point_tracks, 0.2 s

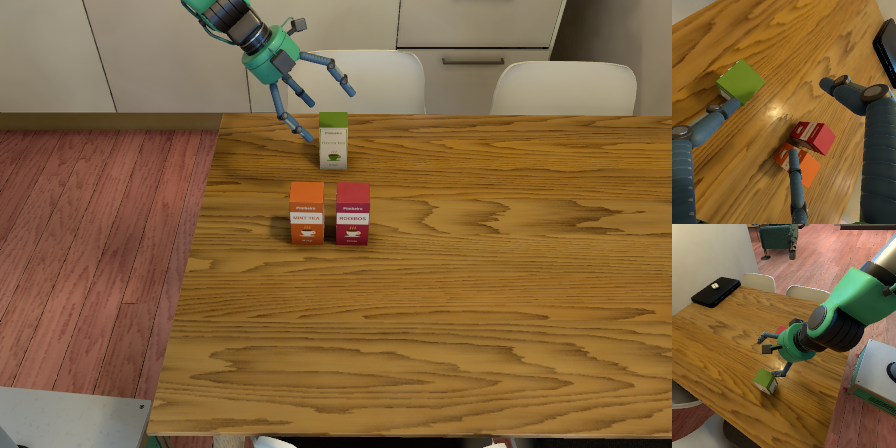R -22 -229 1217, 61 56 55, 79 -44 -43, 128. Camera 1640, 1 -71 -71
0: (286.2, 71.5, 1.151)
1: (297.4, 130.3, 1.249)
2: (353.1, 93.4, 1.185)

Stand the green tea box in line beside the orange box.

0: (291.9, 63.2, 1.191)
1: (302.9, 120.7, 1.290)
2: (356.7, 83.8, 1.225)
